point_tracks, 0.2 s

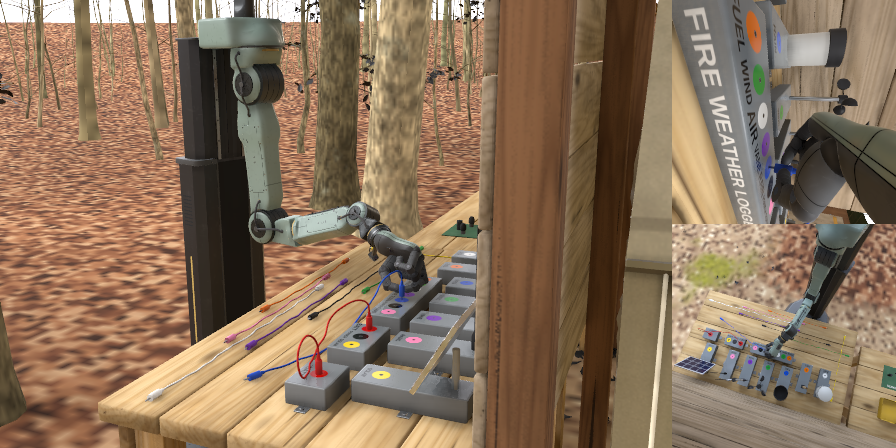R 161 163 1748, -15 77 -62, 95 -6 -30, 1, tips 22 41 129, 24 67 131, 8 54 77, -14 51 68. Base. Camera 625, -2 -97 -23
0: (405.8, 251.2, 1.822)
1: (397.4, 290.7, 1.751)
2: (405.9, 290.4, 1.745)
3: (0.022, 0.041, 0.129)
4: (0.024, 0.067, 0.131)
5: (0.008, 0.054, 0.077)
6: (-0.014, 0.051, 0.068)
base: (0.000, 0.000, 0.000)

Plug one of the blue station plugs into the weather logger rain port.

0: (403.0, 250.6, 1.817)
1: (397.7, 292.7, 1.752)
2: (405.7, 291.9, 1.745)
3: (0.024, 0.054, 0.122)
4: (0.027, 0.054, 0.123)
